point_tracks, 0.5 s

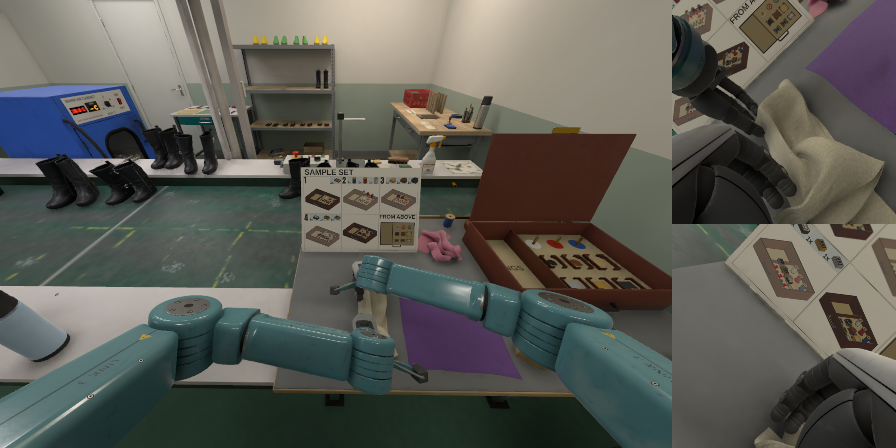R 66 197 663, 0 80 60, 0 -60 80, 32, tips 15 24 124, 21 70 125, 4 71 125. L 67 294 535, 0 80 60, 0 60 -80, 35, tips 15 -22 124, 21 -72 125, 4 -72 125. Base. Head 0 37. Camera 580, 0 -80 -60
0: (360.2, 261.4, 0.591)
1: (358.1, 297.2, 0.643)
2: (356.7, 282.5, 0.684)
3: (0.015, 0.024, 0.124)
4: (0.021, 0.070, 0.125)
5: (0.004, 0.071, 0.125)
10: (367.4, 319.1, 0.462)
11: (364.1, 358.6, 0.513)
12: (361.9, 334.7, 0.556)
13: (0.015, -0.022, 0.124)
14: (0.021, -0.072, 0.125)
15: (0.004, -0.072, 0.125)
base: (0.000, 0.000, 0.000)
head: (0.002, 0.649)

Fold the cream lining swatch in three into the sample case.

0: (360.0, 259.6, 0.596)
1: (358.0, 296.9, 0.643)
2: (356.4, 279.4, 0.693)
3: (0.015, 0.017, 0.124)
4: (0.021, 0.076, 0.125)
5: (0.004, 0.076, 0.125)
10: (367.9, 323.1, 0.456)
11: (364.8, 365.5, 0.502)
12: (362.0, 335.7, 0.555)
13: (0.015, -0.016, 0.124)
14: (0.021, -0.078, 0.125)
15: (0.004, -0.078, 0.125)
head: (0.003, 0.648)
